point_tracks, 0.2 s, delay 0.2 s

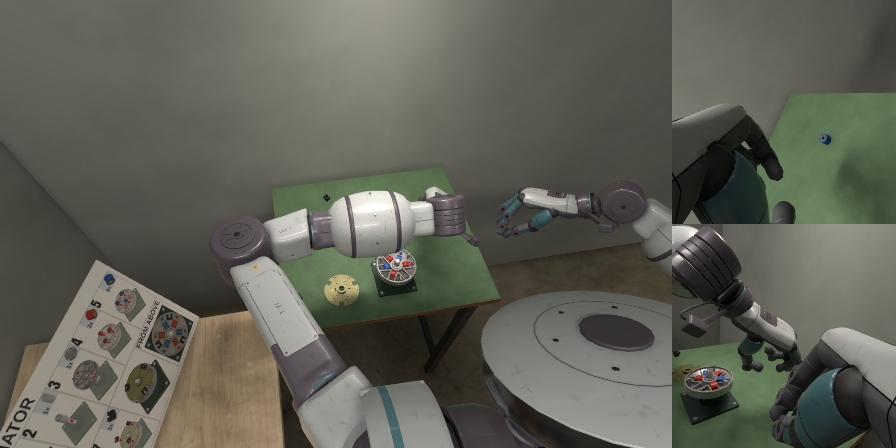R 434 15 1025, -48 62 62, -70 -70 16, 0, tips 20 51 153, 30 65 154, 5 64 154. L 233 -11 1131, -30 41 86, -35 79 -50, 14, tips 24 -34 133, 26 -82 135, 9 -55 93. Base. Camera 1029, 0 -58 -81
0: (542.7, 197.9, 0.951)
1: (508.1, 231.7, 1.024)
2: (502.1, 226.2, 1.027)
3: (0.020, 0.051, 0.153)
4: (0.030, 0.065, 0.154)
5: (0.005, 0.064, 0.154)
10: (440.4, 199.6, 1.028)
11: (416.3, 223.9, 1.123)
12: (419.3, 214.4, 1.140)
13: (0.024, -0.034, 0.133)
14: (0.026, -0.082, 0.135)
15: (0.009, -0.055, 0.093)
base: (0.000, 0.000, 0.000)

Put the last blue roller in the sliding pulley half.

0: (542.7, 197.9, 0.952)
1: (508.0, 231.7, 1.024)
2: (502.0, 226.2, 1.027)
3: (0.021, 0.054, 0.152)
4: (0.030, 0.062, 0.154)
5: (0.006, 0.063, 0.154)
10: (457.3, 198.6, 1.097)
11: (428.1, 211.6, 1.199)
12: (434.3, 204.3, 1.213)
